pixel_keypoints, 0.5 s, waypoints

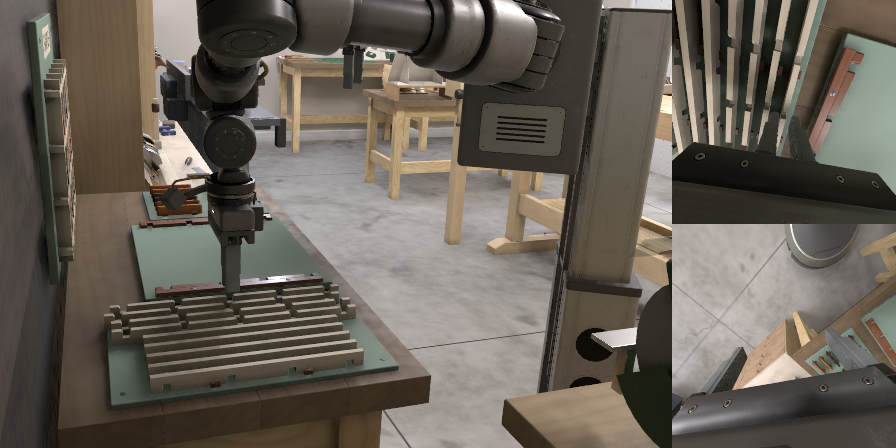R 39 -329 1615, -4 95 30, -21 29 -93, 110. L -153 82 1027, -4 95 30, -32 -29 90, 16. Camera 437, 4 -95 -30

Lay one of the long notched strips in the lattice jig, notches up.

R518204500 L392490507392603500395610514
